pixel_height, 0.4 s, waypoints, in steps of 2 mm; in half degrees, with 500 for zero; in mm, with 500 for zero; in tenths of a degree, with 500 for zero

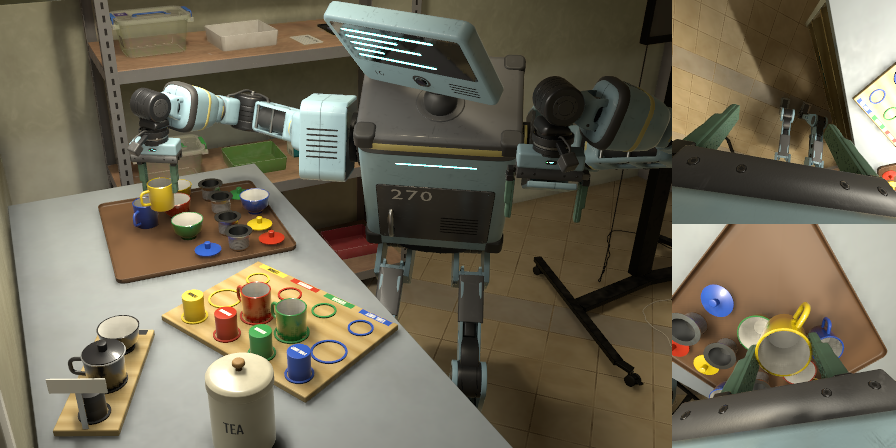R -430 747 1620, -1 100 1, -100 -1 9, 62. L 371 597 1181, 0 100 0, -98 0 17, 110. Base. Camera 1654, 0 46 89, 100 0 0

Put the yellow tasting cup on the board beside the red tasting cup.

R175201454499557500490 L542211529 B500500500
